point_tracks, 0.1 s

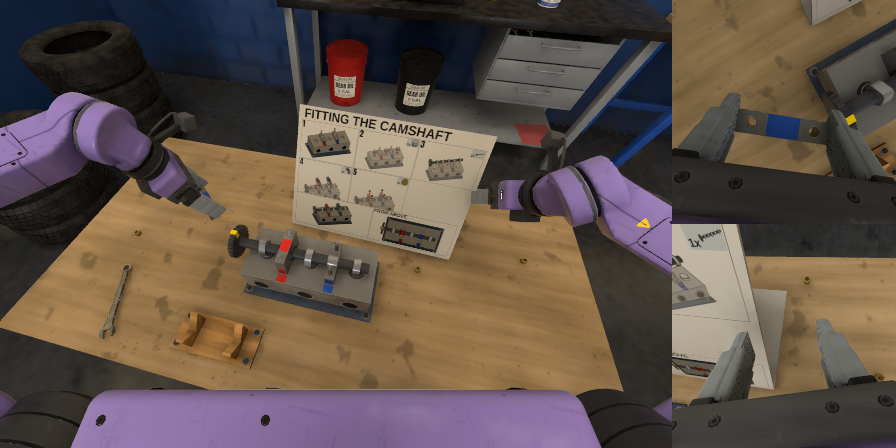R 331 -56 560, 0 -7 100, 100 0 0, 60. L -263 -56 544, 28 33 90, 61 66 -43, 79. Base. Head 0 56. Camera 610, 0 -56 -83
0: (534.7, 193.9, 0.440)
1: (473.0, 196.3, 0.560)
2: (511.0, 196.2, 0.560)
10: (154.1, 164.4, 0.436)
11: (216.5, 211.3, 0.522)
12: (197.0, 181.2, 0.565)
base: (0.000, 0.000, 0.000)
head: (0.000, 0.978)

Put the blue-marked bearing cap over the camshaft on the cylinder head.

0: (534.8, 193.9, 0.440)
1: (473.1, 196.3, 0.560)
2: (511.0, 196.3, 0.560)
10: (181.0, 162.0, 0.408)
11: (238.3, 216.8, 0.486)
12: (228.5, 183.9, 0.533)
